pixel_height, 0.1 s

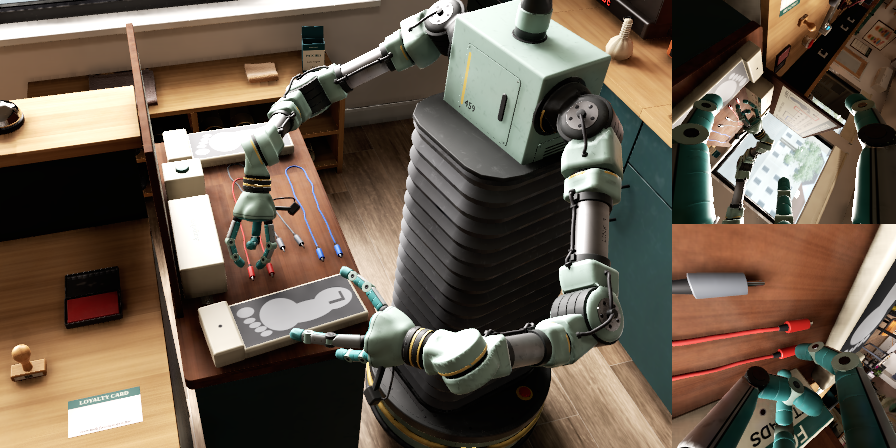R -151 1098 1053, -6 81 -58, -9 -59 -81, 34, tips 0 29 102, 20 12 147, -20 12 147. L 16 891 723, -80 28 52, -59 -42 -69, 142, tips 0 82 147, 71 -41 147, -71 -41 147. Base. Camera 1122, 2 68 73, 100 -3 0

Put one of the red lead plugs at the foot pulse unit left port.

R251263011500500500499t500500500i500500500m500500500 L330320231 B500500500
